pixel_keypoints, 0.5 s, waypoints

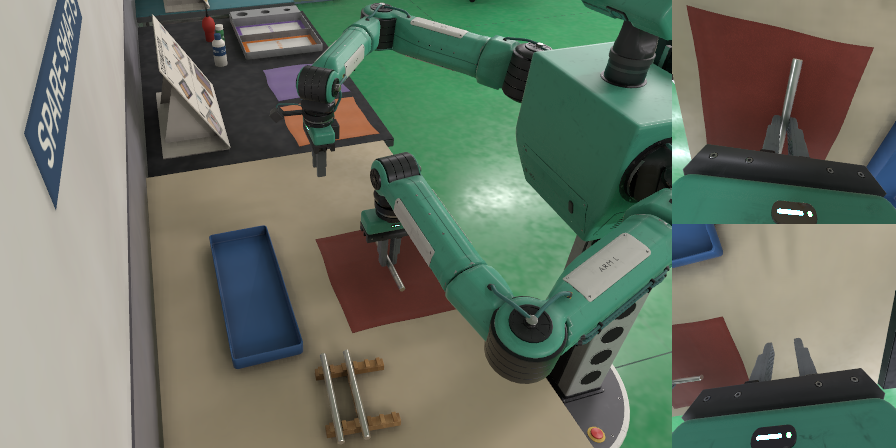R -39 -134 1301, 0 76 65, -27 -62 73, 30. L 106 70 1141, -1 77 64, -96 17 -22, 11. Base. Camera 847, 0 -76 -65

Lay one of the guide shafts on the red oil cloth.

R482346499485422500480405499 L554498539545565538555561535 B500500500
